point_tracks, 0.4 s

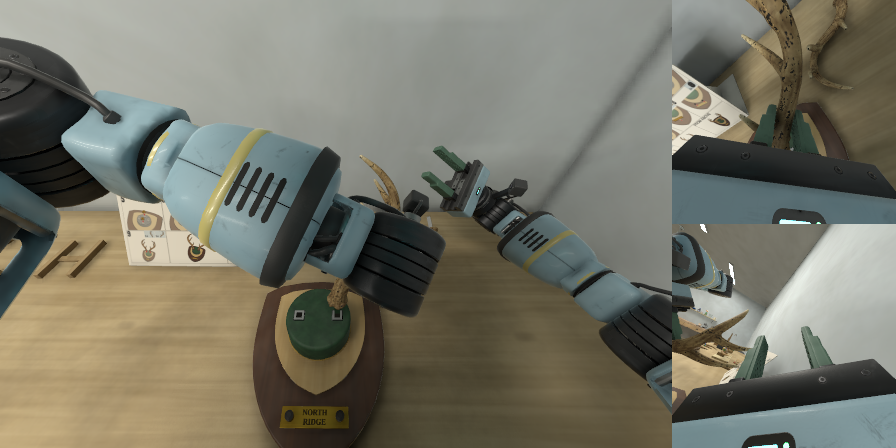R 196 -118 476, -81 -46 -37, 45 -88 13, 48. L 49 59 417, 0 12 99, 66 75 -9, 22. Base. Head 0 42. Camera 1368, 0 -74 -67
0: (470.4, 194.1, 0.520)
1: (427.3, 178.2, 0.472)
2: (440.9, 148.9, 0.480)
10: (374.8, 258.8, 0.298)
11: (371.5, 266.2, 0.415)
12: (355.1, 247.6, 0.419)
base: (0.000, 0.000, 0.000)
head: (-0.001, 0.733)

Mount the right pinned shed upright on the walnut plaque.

0: (470.4, 194.1, 0.520)
1: (427.3, 178.2, 0.471)
2: (440.9, 148.9, 0.480)
10: (373.3, 264.5, 0.307)
11: (365.9, 264.8, 0.425)
12: (358.1, 256.0, 0.427)
